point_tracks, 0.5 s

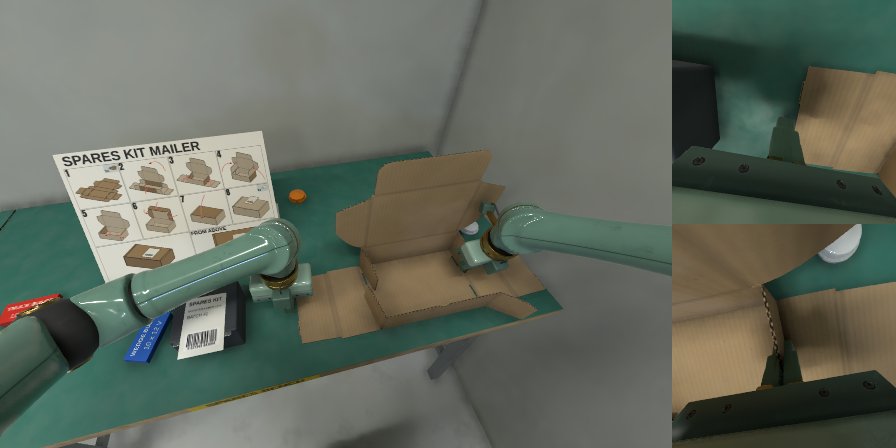R 313 100 667, -7 45 89, 97 -19 17, 2. L -103 177 595, -1 69 73, 99 -10 10, 0. Base. Head 0 47. Camera 1381, 0 -68 -73
0: (493.7, 245.6, 0.561)
1: (460.6, 265.4, 0.665)
2: (468.8, 263.4, 0.669)
10: (279.5, 274.6, 0.508)
11: (292.0, 304.8, 0.596)
12: (282.6, 306.0, 0.594)
base: (0.000, 0.000, 0.000)
head: (0.001, 0.819)

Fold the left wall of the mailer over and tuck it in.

0: (491.4, 248.7, 0.568)
1: (459.4, 268.4, 0.672)
2: (466.7, 266.5, 0.676)
10: (280.4, 277.1, 0.515)
11: (292.5, 306.5, 0.603)
12: (283.2, 307.6, 0.601)
head: (0.001, 0.821)
